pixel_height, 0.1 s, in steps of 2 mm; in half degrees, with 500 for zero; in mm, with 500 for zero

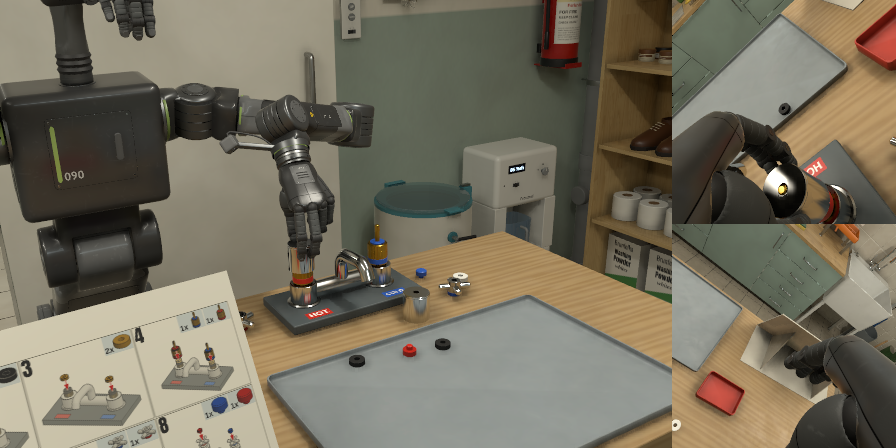R -282 62 1001, 0 100 0, 47 0 -88, 96, tips 15 -12 123, 21 106 124, 4 106 125, -13 107 122, -28 104 102. L -74 431 1075, -1 100 -1, -40 0 92, 37, tips 15 -20 124, 24 -72 126, 6 -72 125, -10 -40 60, -21 -40 54. Camera 1402, -1 34 94, 100 4 0

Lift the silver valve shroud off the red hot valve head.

R135026670500500500500 L299229500500500500485t502480495i498511498m500509498r500500498l500499498
